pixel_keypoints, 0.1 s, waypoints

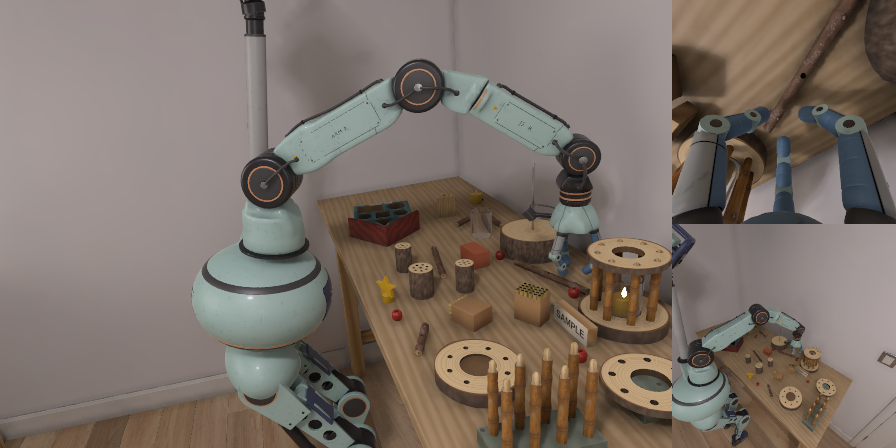R 518 92 1078, 13 93 36, 87 -28 40, 39, tips 0 -27 146, 24 14 146, -24 14 146. Base. Camera 584, -12 -93 -35

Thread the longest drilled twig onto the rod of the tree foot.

R736503509724584509742572509t500500500i500500500m500501500 B500500500
